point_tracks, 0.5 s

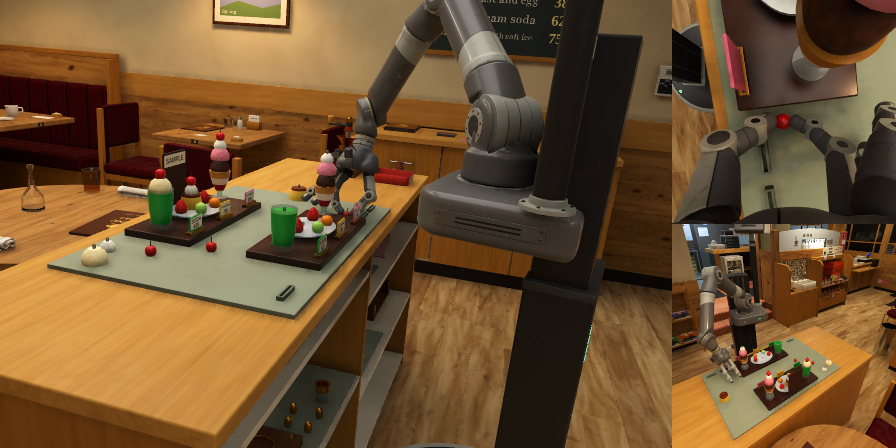R 32 -40 1555, -24 97 -6, -89 -19 42, 16, tips 0 -22 176, 30 118 163, 0 17 178, -30 118 163. Base. Camera 444, 7 -96 -29
0: (356.8, 166.0, 1.562)
1: (352.4, 209.5, 1.547)
2: (340.6, 207.1, 1.563)
3: (0.000, -0.022, 0.176)
4: (0.030, 0.118, 0.163)
5: (0.000, 0.017, 0.178)
6: (-0.030, 0.118, 0.163)
base: (0.000, 0.000, 0.000)

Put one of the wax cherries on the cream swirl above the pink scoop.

0: (357.0, 147.3, 1.544)
1: (349.9, 190.6, 1.533)
2: (343.1, 189.3, 1.541)
3: (0.000, -0.015, 0.173)
4: (0.030, 0.103, 0.173)
5: (0.000, 0.006, 0.174)
6: (-0.030, 0.104, 0.172)
